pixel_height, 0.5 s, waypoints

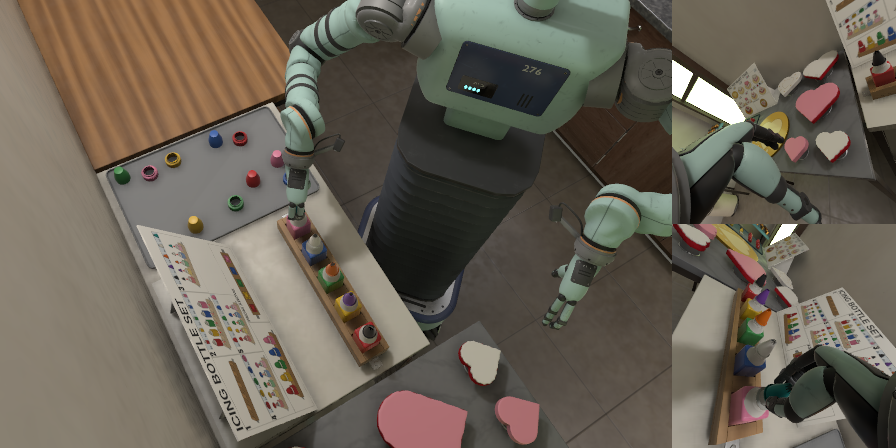R -13 1001 525, 0 100 0, -17 0 -99, 15, tips 13 25 104, 17 52 105, 3 53 105. L 459 892 298, 0 100 0, 31 0 95, 81, tips 13 10 103, 18 -89 104, 3 -90 105. Base. Camera 1137, 6 90 44, 100 -7 0

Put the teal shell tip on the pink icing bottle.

R298208135500500500485t499509498i500493498m500496499 L552297245500500500500 B500500500
